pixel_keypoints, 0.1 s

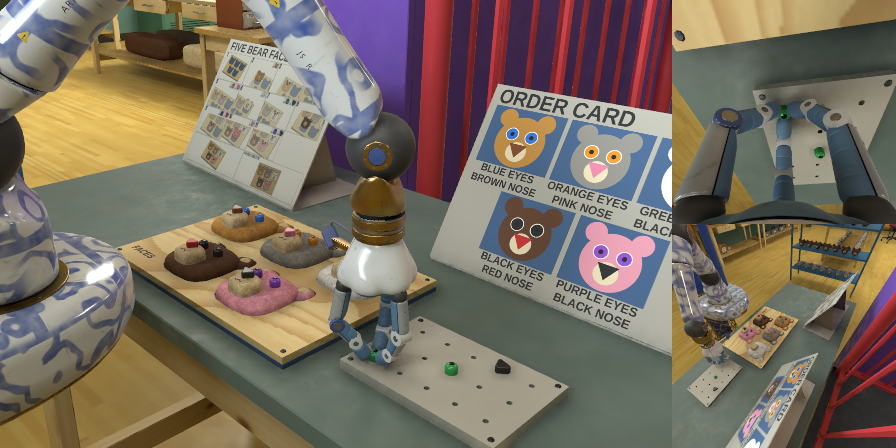R 47 150 838, 0 92 38, 99 -4 11, 10, tips 0 -13 145, 11 6 146, -11 6 146. Base. Camera 488, 0 -92 -38

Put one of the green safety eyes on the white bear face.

R540549500530685500546683499t500513493i483491489m518489489 B500500500
